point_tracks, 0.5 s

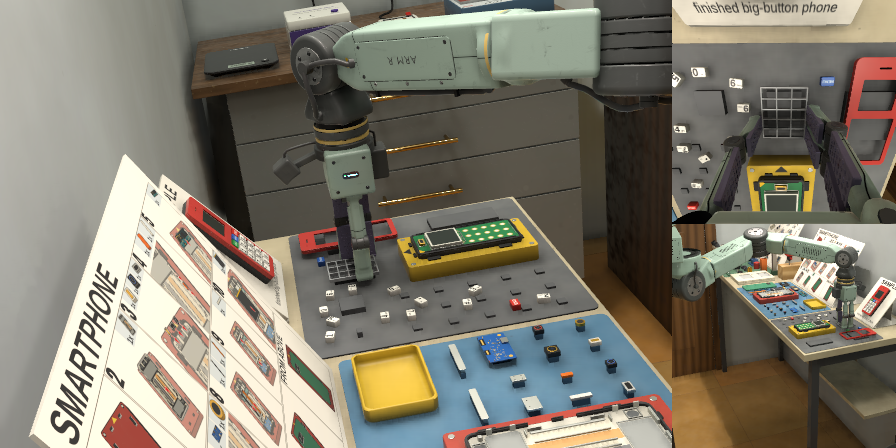R 29 38 1099, 14 91 40, -10 -38 92, 49. Base. Camera 1259, -14 -91 -39
0: (345.6, 162.5, 1.052)
1: (362.7, 266.4, 1.068)
2: (355.5, 242.9, 1.131)
base: (0.000, 0.000, 0.000)

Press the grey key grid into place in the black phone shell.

0: (366.7, 129.0, 1.039)
1: (383.6, 234.3, 1.056)
2: (375.3, 213.1, 1.117)
